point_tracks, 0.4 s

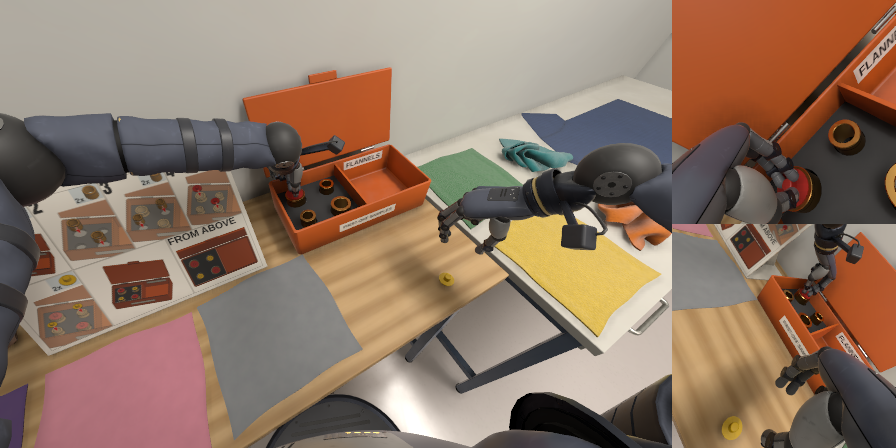R 241 32 495, 0 64 77, -85 -40 33, 47, tips 15 16 125, 24 78 126, 6 78 126, -10 40 66, -21 39 60. L -103 -88 657, 0 64 77, 23 75 -62, 4, tips 15 -35 124, 23 -54 125, 5 -55 125, -10 -43 56, -22 -42 51. Base. Head -8 50. Camera 1385, 0 -64 -77
0: (491.7, 194.1, 0.403)
1: (481.0, 247.7, 0.484)
2: (445.0, 232.7, 0.506)
3: (0.015, 0.016, 0.125)
4: (0.024, 0.078, 0.126)
5: (0.006, 0.078, 0.126)
6: (-0.010, 0.040, 0.066)
7: (-0.021, 0.039, 0.060)
10: (287.2, 146.5, 0.565)
11: (294.5, 191.2, 0.650)
12: (293.2, 184.8, 0.665)
13: (0.015, -0.035, 0.124)
14: (0.023, -0.054, 0.125)
15: (0.005, -0.055, 0.125)
16: (-0.010, -0.043, 0.056)
17: (-0.022, -0.042, 0.051)
base: (0.000, 0.000, 0.000)
head: (-0.139, 0.874)

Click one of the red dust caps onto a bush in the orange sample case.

0: (491.3, 193.9, 0.404)
1: (480.6, 247.5, 0.485)
2: (444.7, 232.5, 0.507)
7: (-0.021, 0.039, 0.059)
10: (287.9, 149.8, 0.571)
11: (294.7, 193.3, 0.656)
12: (293.7, 188.0, 0.669)
13: (0.014, -0.053, 0.117)
14: (0.021, -0.047, 0.122)
15: (0.005, -0.045, 0.119)
17: (-0.021, -0.041, 0.052)
